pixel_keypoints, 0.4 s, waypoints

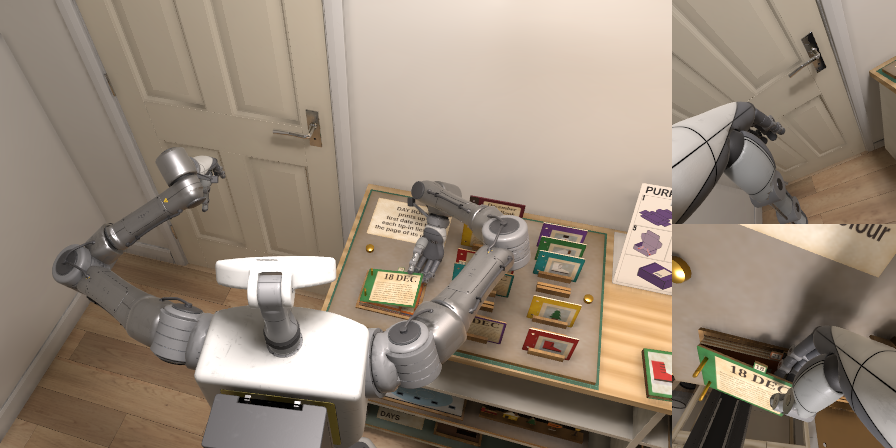R 214 137 1728, -53 74 -41, 31 62 72, 17, tips 16 34 134, 25 67 135, 6 67 135, -11 68 131. L -334 -91 1686, 6 63 78, -15 77 -61, 104, tips 9 10 133, 25 -112 135, 7 -113 135, -11 -113 131. Base. Camera 1523, -6 -63 -78

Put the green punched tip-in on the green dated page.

R598508508577547507580561510t500500500i500499500m500500500r500500500 L367402500371474500384424500 B500500500
